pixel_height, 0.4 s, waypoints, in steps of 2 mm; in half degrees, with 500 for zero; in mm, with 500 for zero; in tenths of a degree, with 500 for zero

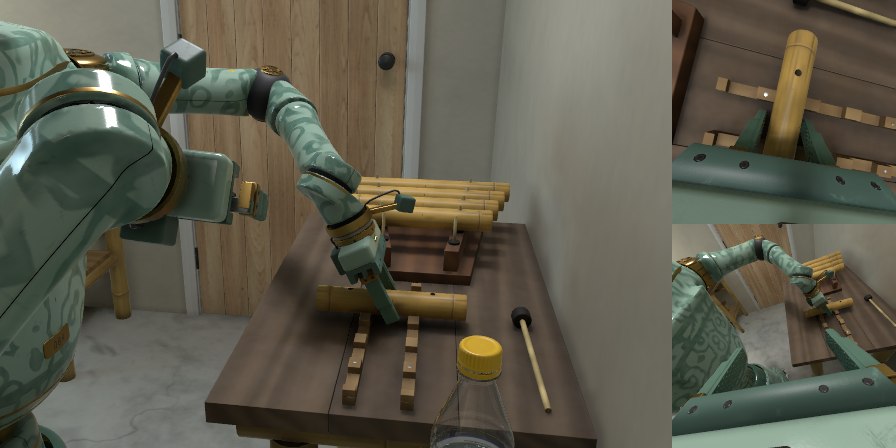R -127 186 558, 6 44 90, 99 9 -11, 110. L 83 461 886, 44 89 -7, -14 0 -99, 49. Base. Camera 1287, 0 35 94, 100 0 0

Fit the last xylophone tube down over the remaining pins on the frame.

R191199550 L391305413500501500451 B500500500
